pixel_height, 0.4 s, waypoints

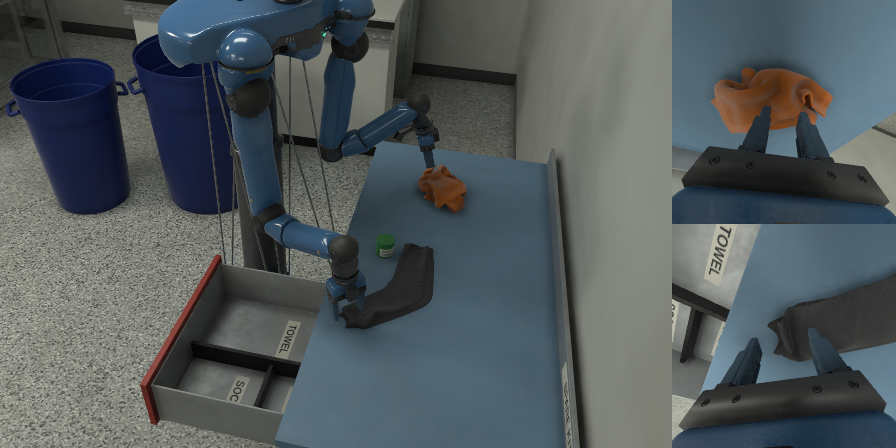R 59 1228 1154, 7 100 3, 89 -8 45, 66. L 347 1148 1783, 26 97 2, -3 -1 100, 37. Base. Camera 1458, 1 63 78, 100 -2 0

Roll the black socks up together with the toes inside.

R349314205502500499473 L428160309 B500500499
